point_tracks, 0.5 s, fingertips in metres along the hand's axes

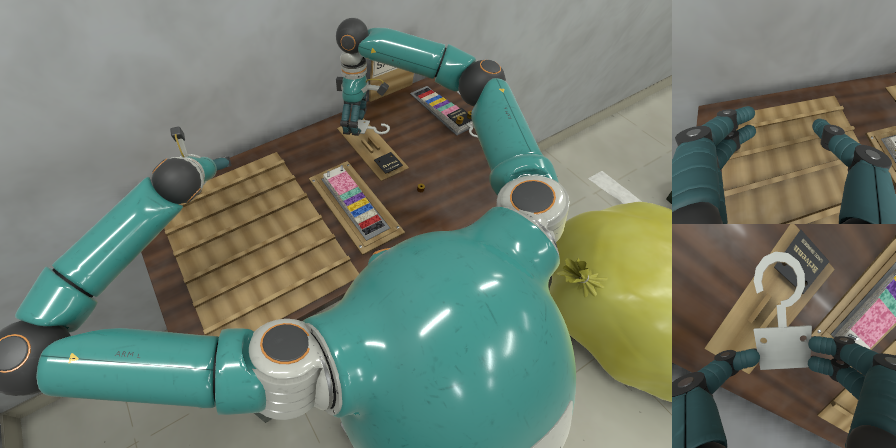R 56 -259 1049, 9 67 74, -31 72 -61, 48, tips 0 -33 131, 12 32 131, -12 32 132. L -290 -125 849, -17 -25 95, 97 -22 11, 63, tips 0 41 146, 12 -40 147, -12 -40 146. Base. Camera 811, -3 -56 -83
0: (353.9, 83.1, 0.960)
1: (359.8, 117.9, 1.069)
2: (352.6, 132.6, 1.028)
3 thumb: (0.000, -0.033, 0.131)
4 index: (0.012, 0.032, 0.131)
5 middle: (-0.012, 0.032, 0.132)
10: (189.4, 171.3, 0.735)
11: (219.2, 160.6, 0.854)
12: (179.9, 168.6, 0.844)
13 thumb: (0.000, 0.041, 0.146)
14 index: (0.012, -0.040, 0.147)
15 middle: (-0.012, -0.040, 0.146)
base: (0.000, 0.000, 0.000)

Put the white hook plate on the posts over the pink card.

0: (347.8, 103.9, 0.916)
1: (343.8, 139.2, 1.024)
2: (356.4, 149.5, 0.995)
3 thumb: (0.000, -0.030, 0.130)
4 index: (0.012, 0.030, 0.131)
5 middle: (-0.012, 0.030, 0.131)
10: (189.4, 171.3, 0.734)
11: (219.2, 160.6, 0.854)
12: (179.8, 168.6, 0.844)
